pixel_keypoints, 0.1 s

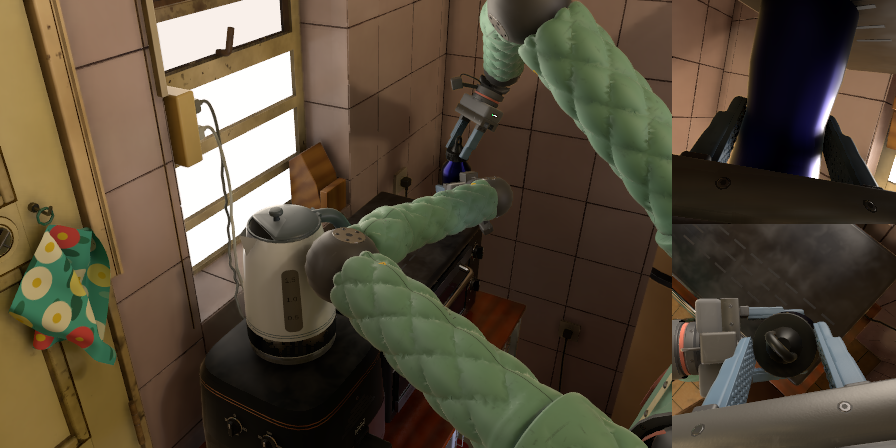R 288 -176 1459, -43 85 29, -36 -46 81, 52. L 288 -89 1514, -20 -15 97, -97 13 -18, 64. Camera 800, -3 -87 -50

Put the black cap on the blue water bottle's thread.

R646318500631396496612377504 L636452500602447501630441499
